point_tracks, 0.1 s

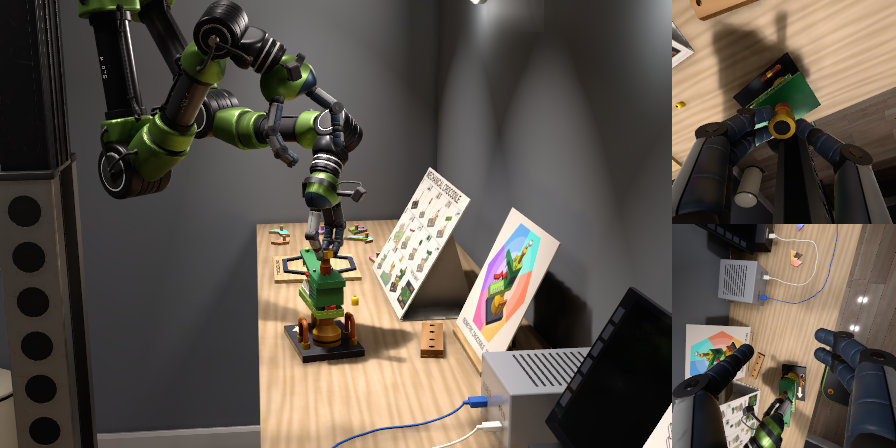R -35 -121 1435, 36 93 1, -89 35 -27, 65, tips 0 -42 145, 12 41 147, -12 41 146. L -22 50 1741, 2 97 23, -45 22 -86, 20, tips 0 19 144, 12 -19 146, -12 -18 145. Base. Camera 650, -1 -97 -23
0: (285.3, 76.3, 1.433)
1: (336.9, 138.0, 1.447)
2: (288.4, 155.8, 1.423)
3: (0.000, -0.042, 0.145)
4: (0.012, 0.041, 0.147)
5: (-0.012, 0.041, 0.146)
10: (322.0, 188.0, 1.713)
11: (318.8, 251.7, 1.724)
12: (328.5, 246.6, 1.759)
13: (0.000, 0.019, 0.144)
14: (0.012, -0.019, 0.146)
15: (-0.012, -0.018, 0.145)
base: (0.000, 0.000, 0.000)

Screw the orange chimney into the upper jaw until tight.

0: (285.5, 76.4, 1.433)
1: (337.1, 138.1, 1.447)
2: (288.5, 155.8, 1.423)
4: (0.012, 0.042, 0.146)
10: (322.9, 187.3, 1.714)
11: (318.3, 249.4, 1.735)
12: (329.5, 247.6, 1.747)
13: (0.000, 0.004, 0.138)
14: (0.012, -0.007, 0.142)
15: (-0.012, -0.008, 0.142)
